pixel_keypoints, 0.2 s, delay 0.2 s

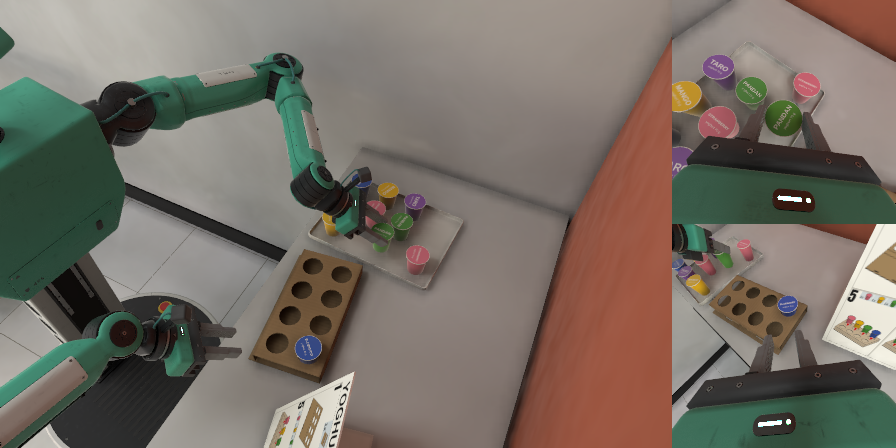R -189 213 903, 72 20 66, 35 71 -60, 32. L 104 16 1149, 74 46 49, -5 76 -65, 53. Base. Camera 982, -1 -64 -77

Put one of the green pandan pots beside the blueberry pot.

R332670500 L495465453533528451537493449 B500500500
